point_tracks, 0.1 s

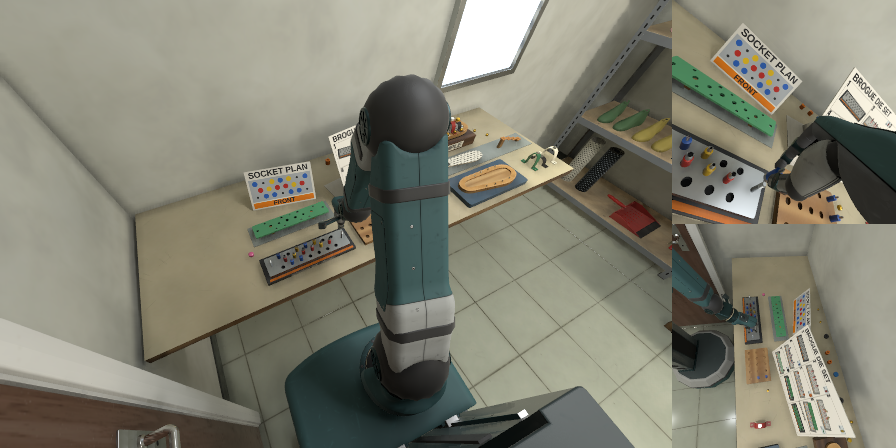R 11 -5 898, 0 59 80, -19 -79 58, 1, tips 15 35 124, 16 57 125, 7 44 64. Base. Head -23 52. Camera 1621, 0 -62 -79
0: (338.9, 196.7, 0.801)
1: (339.2, 223.9, 0.892)
2: (337.9, 218.9, 0.904)
3: (0.015, 0.035, 0.124)
4: (0.016, 0.057, 0.125)
5: (0.007, 0.044, 0.064)
base: (0.000, 0.000, 0.000)
head: (-0.395, 0.907)

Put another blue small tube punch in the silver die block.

0: (323.1, 207.7, 0.784)
1: (324.8, 234.3, 0.875)
2: (323.1, 229.3, 0.887)
3: (0.016, 0.043, 0.122)
4: (0.017, 0.050, 0.123)
5: (0.007, 0.045, 0.062)
head: (-0.393, 0.908)
